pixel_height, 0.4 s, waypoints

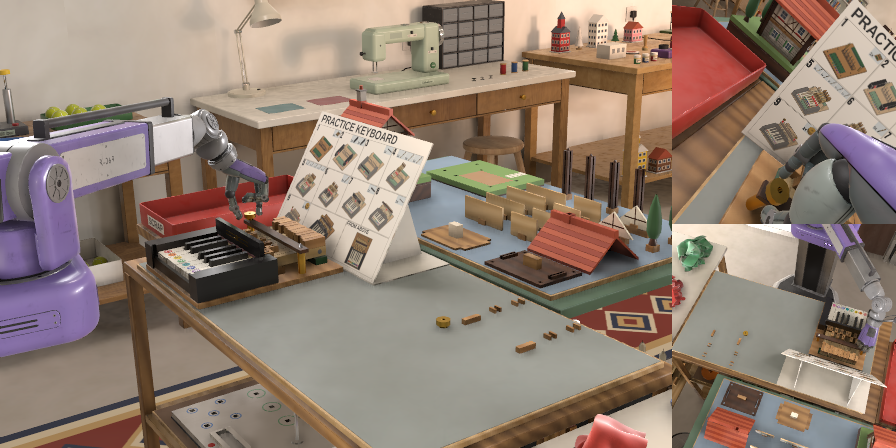R -213 616 1973, -1 100 -2, 86 2 51, 15, tips 15 23 122, 15 71 123, 6 35 85, -8 32 78, -18 32 70. Base. Camera 714, -1 31 95, 100 4 0

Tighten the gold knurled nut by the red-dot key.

R249211098502399501499t500500500i500500500m500500501r500500500l500500501 B500500500
